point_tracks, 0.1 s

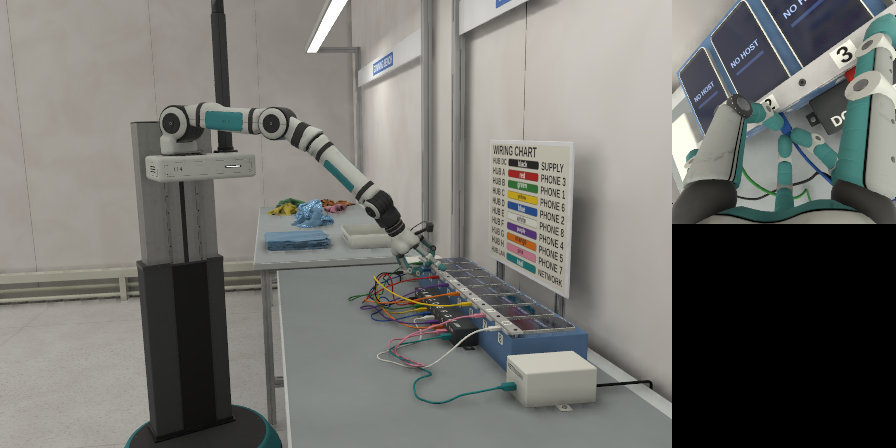R 274 140 1762, 58 79 20, -80 59 -1, 16, tips 0 -15 133, 109 -35 132, 9 14 133, -8 14 133, -113 -36 129. Base. Camera 1366, -3 -99 -16
0: (402.2, 237.9, 1.737)
1: (428.5, 264.9, 1.762)
2: (419.3, 271.8, 1.762)
3: (0.000, -0.015, 0.133)
4: (0.109, -0.035, 0.132)
5: (0.009, 0.014, 0.133)
6: (-0.008, 0.014, 0.133)
7: (-0.113, -0.036, 0.129)
base: (0.000, 0.000, 0.000)

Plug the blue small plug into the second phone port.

0: (405.4, 236.7, 1.738)
1: (430.2, 264.8, 1.762)
2: (424.7, 269.0, 1.762)
4: (0.113, -0.036, 0.129)
5: (0.002, 0.006, 0.127)
6: (-0.002, 0.005, 0.126)
7: (-0.113, -0.037, 0.129)
